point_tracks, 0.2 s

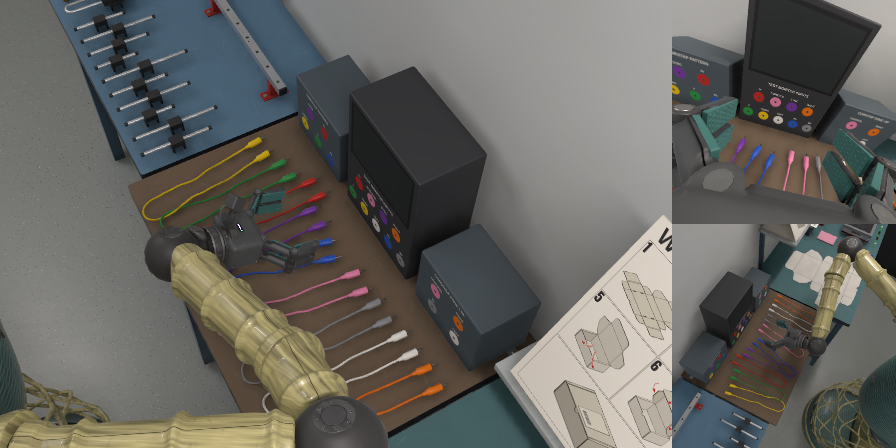R -65 1 1415, 83 -20 51, 48 72 -50, 112. Camera 1333, 0 -55 -83
0: (234.3, 238.3, 1.353)
1: (279.7, 196.4, 1.447)
2: (315.0, 251.7, 1.382)

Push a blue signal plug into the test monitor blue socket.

0: (234.1, 239.3, 1.353)
1: (279.6, 196.9, 1.447)
2: (314.6, 252.9, 1.382)
